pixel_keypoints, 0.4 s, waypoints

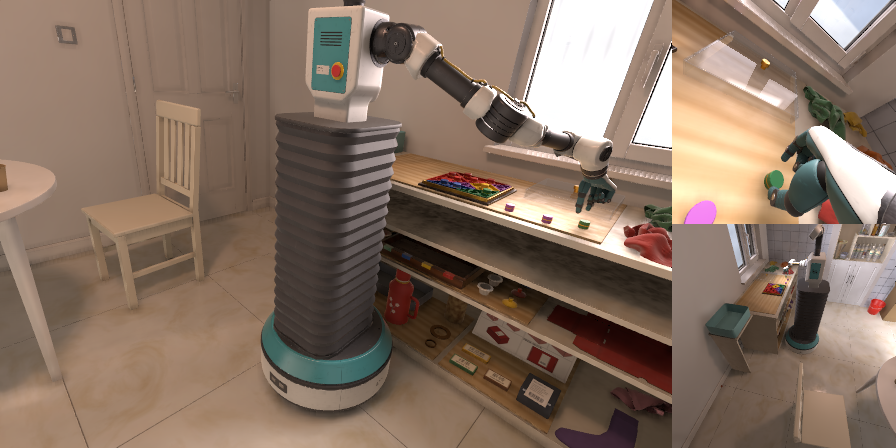R 798 -51 1123, -6 91 42, 88 -15 45, 25, tips 15 19 124, 15 74 125, 7 44 74, -10 41 66, -21 39 60. Base. Camera 1215, 7 -91 -40

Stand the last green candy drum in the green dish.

R764429497747484498753482494t500501500m500500499r500500500l500500500 B500500500
